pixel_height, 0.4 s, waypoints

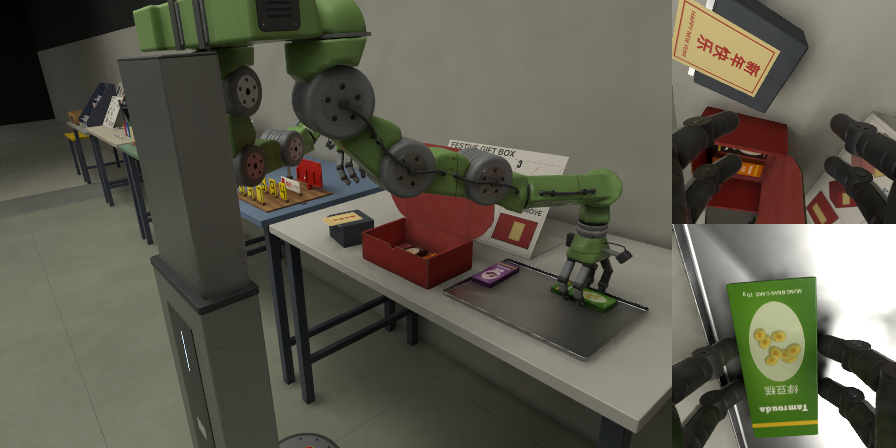R 537 579 962, 0 100 0, -86 0 -51, 56, tips 18 -40 146, 18 32 147, -18 33 147, -18 -37 147. L 50 399 1449, 24 95 -19, 62 0 78, 66, tips 18 41 146, 18 -41 147, -18 -41 147, -18 41 147. Base. Camera 598, -2 36 93, 100 7 0

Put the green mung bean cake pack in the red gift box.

R582292019500500500481t500514498i500481495m500481495r500519496 L359175199500500500501i500500500m500500500r500500500 B500500500
